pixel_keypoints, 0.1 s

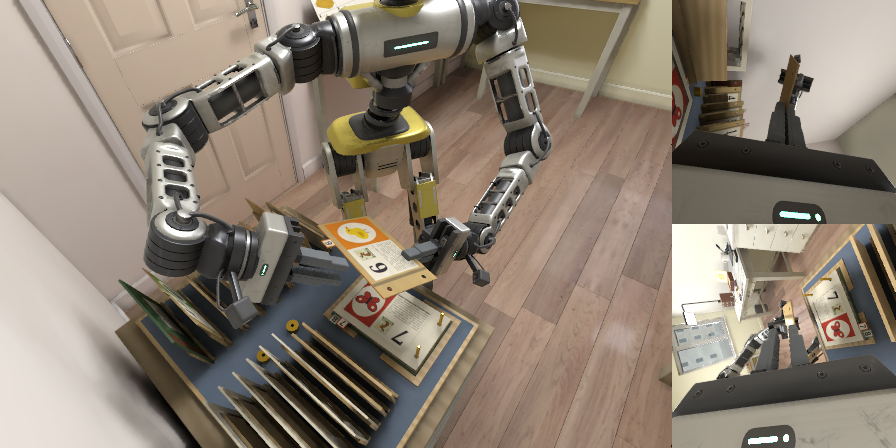R -1 66 492, 88 21 43, -39 83 39, 15. L 128 59 618, -80 14 -59, 25 -81 -53, 1. Base. Camera 642, -7 -70 -71

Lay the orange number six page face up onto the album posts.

R408545474496564486485595476 L614532512576559519574569515 B500500500
